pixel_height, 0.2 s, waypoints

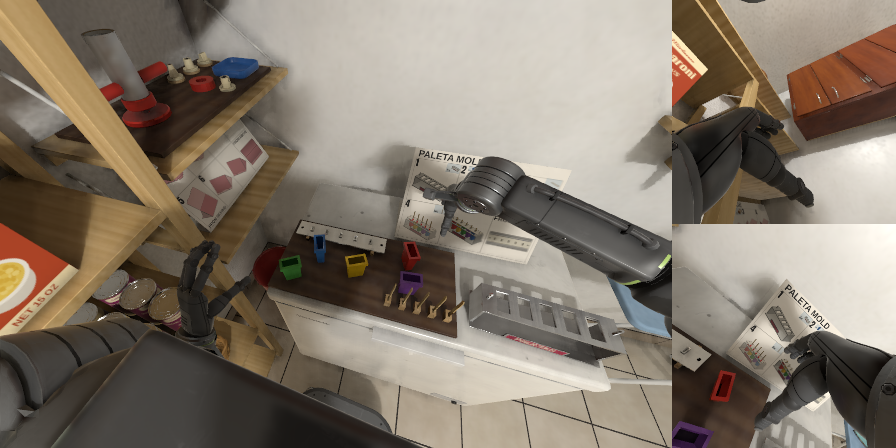R 254 425 374, 0 100 0, 34 0 94, 81, tips 13 -10 103, 18 89 104, 3 89 105, -11 90 102, -24 88 86. L -184 373 212, 47 -6 88, 29 95 -9, 81, tips 13 10 103, 18 -89 104, 3 -90 105, -11 -90 102, -24 -88 86. Base. Head 20 50. Camera 685, 0 77 64, 100 0 0

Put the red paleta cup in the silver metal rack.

R444215260500500500500 L230265312t500500500i500500500m500500500r500500500 B498504530
